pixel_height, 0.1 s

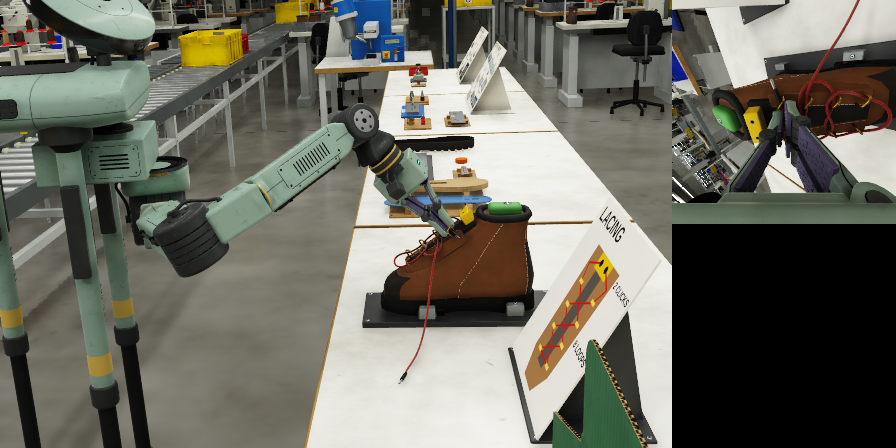R 176 466 1507, 64 77 3, -75 62 21, 1. Base. Camera 647, -1 29 96, 100 5 0

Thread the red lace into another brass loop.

R443222181499500500515 B500500500
